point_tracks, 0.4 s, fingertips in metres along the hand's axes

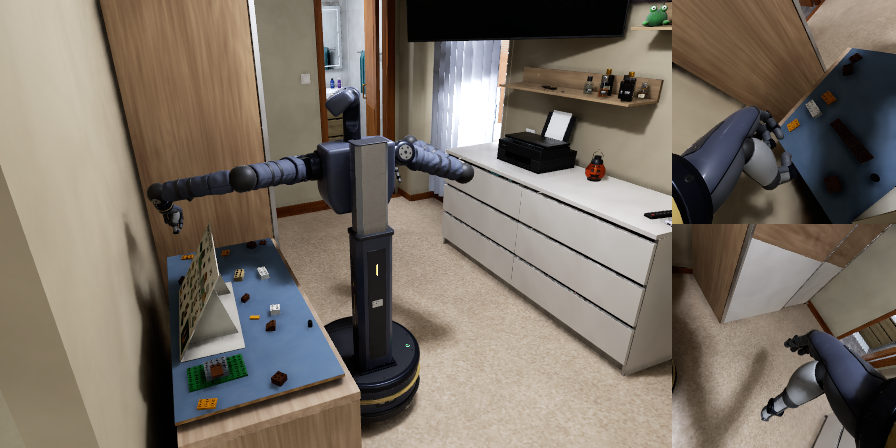R 276 -234 2362, 4 92 40, -77 -22 60, 96, tips 15 -12 123, 21 106 124, 4 106 125, -13 107 122, -28 104 102. L -603 29 1777, 4 91 40, 8 40 -91, 12, tips 17 -28 106, 18 -66 108, 6 -43 74, -10 -40 66, -21 -39 60. Base. Camera 1681, -5 -91 -40
0: (389.0, 154.5, 2.314)
1: (398.6, 179.2, 2.327)
2: (379.6, 175.5, 2.397)
3 thumb: (0.015, -0.012, 0.123)
4 index: (0.021, 0.106, 0.124)
5 middle: (0.004, 0.106, 0.125)
6 ring: (-0.013, 0.107, 0.122)
7 little: (-0.028, 0.104, 0.102)
10: (172.6, 201.5, 1.729)
11: (177.4, 232.3, 1.762)
12: (179.4, 228.9, 1.791)
13 thumb: (0.017, -0.028, 0.106)
14 index: (0.018, -0.066, 0.108)
15 middle: (0.006, -0.043, 0.074)
16 ring: (-0.010, -0.040, 0.066)
17 little: (-0.021, -0.039, 0.060)
base: (0.000, 0.000, 0.000)

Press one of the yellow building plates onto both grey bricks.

0: (389.0, 154.4, 2.314)
1: (398.6, 179.2, 2.327)
2: (379.6, 175.5, 2.397)
10: (172.6, 201.5, 1.728)
11: (177.5, 232.3, 1.762)
12: (179.4, 228.9, 1.791)
14 index: (0.018, -0.066, 0.107)
16 ring: (-0.010, -0.039, 0.066)
base: (0.019, 0.000, -0.001)
